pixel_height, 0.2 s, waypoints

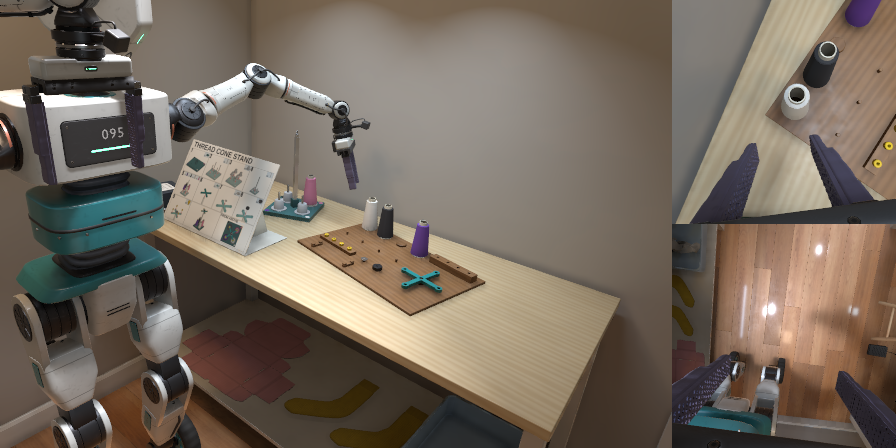R -363 244 749, 0 100 0, -64 0 -77, 128. L 98 538 1653, 28 96 -5, -16 -1 -99, 62. Base. Camera 701, 2 39 92, 100 -6 0

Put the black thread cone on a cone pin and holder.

R095166458500500500500 L366187162498500490500 B500500500
